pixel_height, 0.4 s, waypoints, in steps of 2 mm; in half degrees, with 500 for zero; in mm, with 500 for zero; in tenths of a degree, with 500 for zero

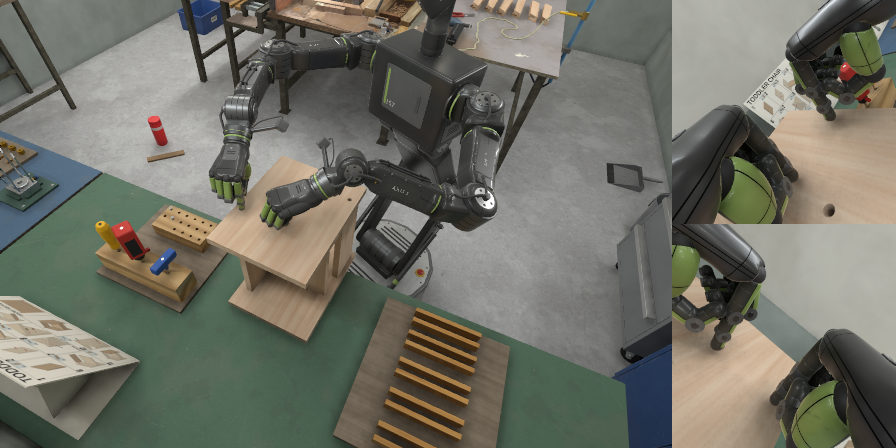R -186 653 585, 3 92 -39, -14 -38 -91, 0, tips 21 44 80, 18 46 124, 6 44 75, -10 40 66, -22 39 60. L -107 653 542, -38 92 -5, 86 37 35, 0, tips 21 -44 80, 18 -45 124, 6 -44 74, -10 -40 67, -22 -39 59. Base. Camera 1778, 4 77 64, 100 -6 0

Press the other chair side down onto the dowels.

R237217545499500500500t501501500i500501501m500500501r500500500l500500500 L259227547499500501500t500499500i500497501m500500501r500500500l500500500 B500500500
